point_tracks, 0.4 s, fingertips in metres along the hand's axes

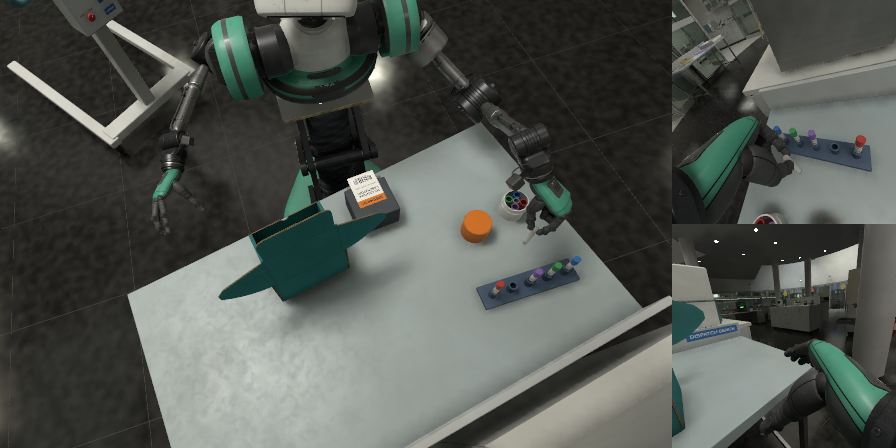R -405 -13 1164, 48 85 22, -60 50 -62, 96, tips 15 -12 123, 21 106 124, 4 106 125, -13 107 122, -28 104 102. L 460 10 996, -5 61 79, -81 -48 32, 0, tips 14 -37 124, 17 -57 125, 6 -44 65, -10 -41 57, -21 -41 52. Base. Camera 1099, -9 -44 -89
0: (158.3, 179.0, 1.138)
1: (201.1, 207.6, 1.200)
2: (165.5, 229.0, 1.128)
3 thumb: (0.015, -0.012, 0.123)
4 index: (0.021, 0.106, 0.124)
5 middle: (0.004, 0.106, 0.125)
6 ring: (-0.013, 0.107, 0.122)
7 little: (-0.028, 0.104, 0.102)
10: (559.5, 192.4, 0.901)
11: (531.3, 225.1, 0.999)
12: (539.7, 229.3, 0.993)
13 thumb: (0.014, -0.037, 0.124)
14 index: (0.017, -0.057, 0.125)
15 middle: (0.006, -0.044, 0.065)
16 ring: (-0.010, -0.041, 0.057)
17 little: (-0.021, -0.041, 0.052)
base: (0.000, 0.000, 0.000)

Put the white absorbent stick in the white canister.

0: (158.2, 179.1, 1.138)
1: (200.9, 207.7, 1.200)
2: (165.4, 229.1, 1.128)
10: (565.9, 158.6, 0.932)
11: (537.5, 192.9, 1.031)
12: (545.5, 197.1, 1.024)
13 thumb: (0.017, -0.049, 0.120)
14 index: (0.018, -0.047, 0.122)
15 middle: (0.006, -0.045, 0.062)
16 ring: (-0.011, -0.042, 0.056)
17 little: (-0.022, -0.042, 0.051)
